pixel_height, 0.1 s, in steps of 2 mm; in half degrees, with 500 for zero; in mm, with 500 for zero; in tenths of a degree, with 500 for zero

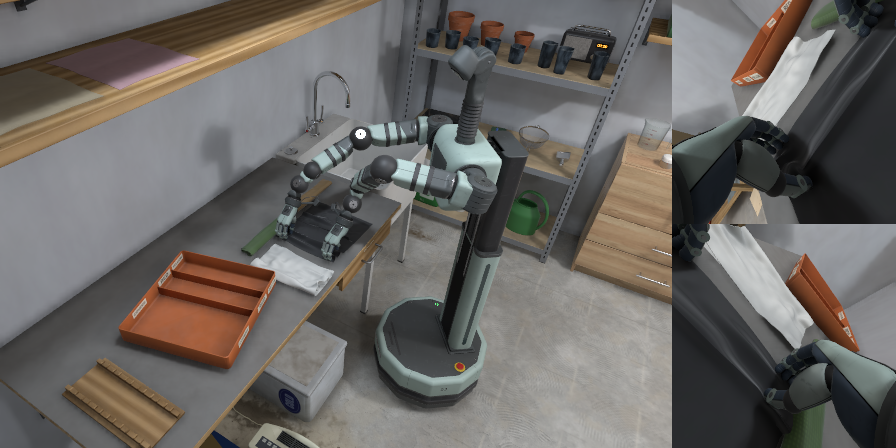R -150 1175 1408, -1 100 -1, -52 -1 -85, 24, tips 12 21 105, 17 58 105, 3 58 105, -10 58 102. L 19 1176 1311, 0 100 -2, 62 2 78, 52, tips 13 -7 105, 18 -71 105, 3 -71 105, -11 -72 103. Base. Camera 2039, 2 62 78, 100 -3 0

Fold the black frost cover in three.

R287234430500500500501t500499499i500501500m500499500r500499500 L331252430500500500498t500498500i500502500m500500500r500502500 B500500500
